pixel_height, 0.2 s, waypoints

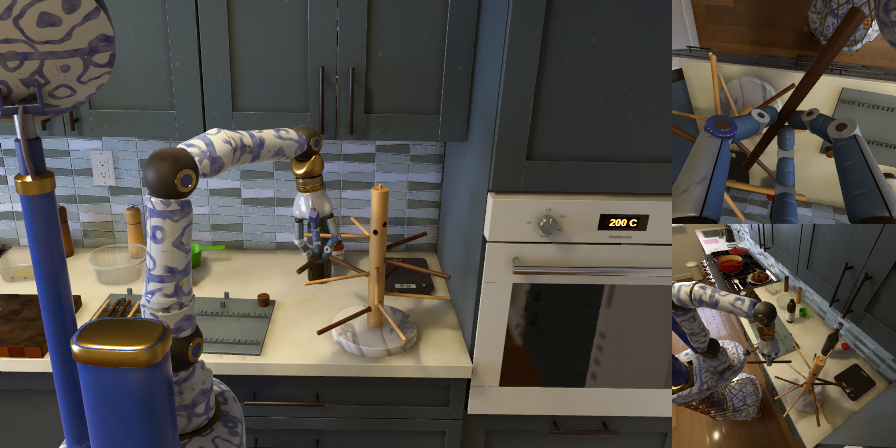R -30 607 1290, 13 99 -6, -89 14 43, 10, tips 0 -15 147, 8 8 145, -9 8 145. Base. Camera 906, 1 38 92, 100 -1 0

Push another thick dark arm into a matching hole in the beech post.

R341250309499501499490t500508496i498495498m502496498 B500500500
